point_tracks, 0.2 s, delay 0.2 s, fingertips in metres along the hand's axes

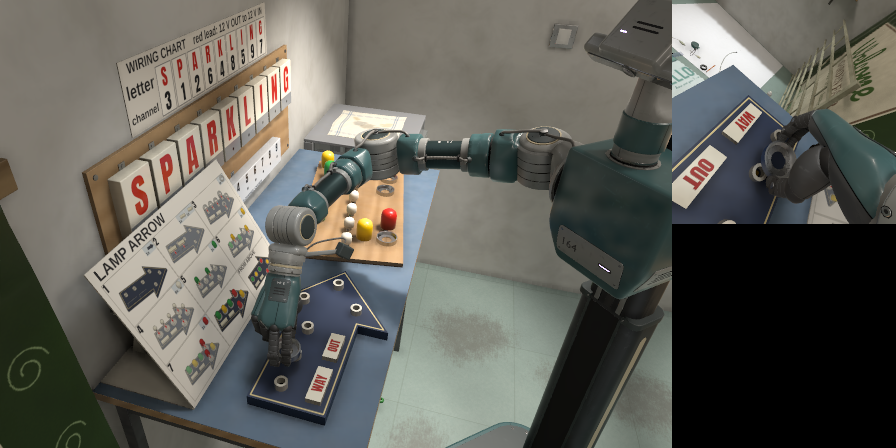R -90 223 907, -3 84 55, -18 53 -83, 47, tips 15 16 124, 24 77 125, 6 78 125, -10 42 56, -22 42 51. Base. Camera 758, 3 -83 -55
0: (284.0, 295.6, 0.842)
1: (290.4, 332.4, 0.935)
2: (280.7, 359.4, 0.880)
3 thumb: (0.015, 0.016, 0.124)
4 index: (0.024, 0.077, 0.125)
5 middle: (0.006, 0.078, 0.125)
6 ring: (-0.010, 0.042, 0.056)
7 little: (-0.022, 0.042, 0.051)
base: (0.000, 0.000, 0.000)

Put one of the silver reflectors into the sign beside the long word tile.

0: (277.7, 321.8, 0.805)
1: (283.7, 360.7, 0.892)
2: (275.7, 383.8, 0.849)
3 thumb: (0.016, 0.036, 0.120)
4 index: (0.022, 0.067, 0.124)
5 middle: (0.006, 0.067, 0.122)
6 ring: (-0.011, 0.042, 0.056)
7 little: (-0.021, 0.042, 0.051)
